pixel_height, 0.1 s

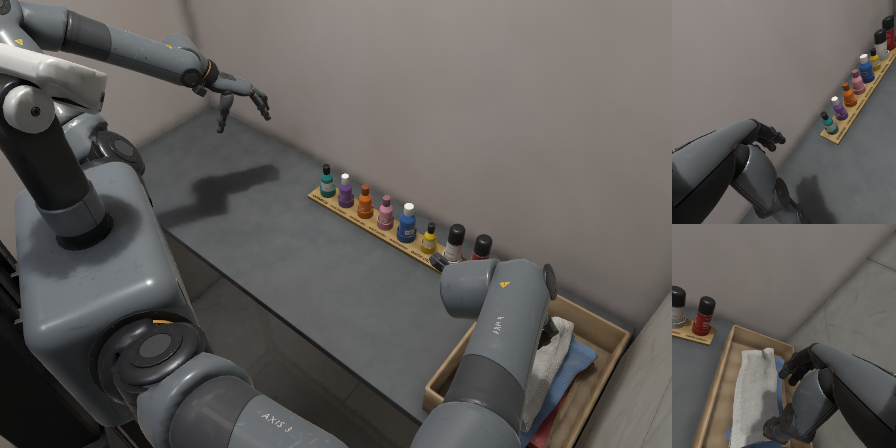R 246 726 435, 0 100 -2, 93 1 36, 58, tips 17 9 124, 27 84 125, 6 84 125, -16 84 121. L -257 703 1033, -1 100 -1, -87 -1 -50, 96, tips 17 13 122, 29 -106 123, 6 -107 124, -18 -107 121. Base. Camera 933, -3 72 69, 100 4 0

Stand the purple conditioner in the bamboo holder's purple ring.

done
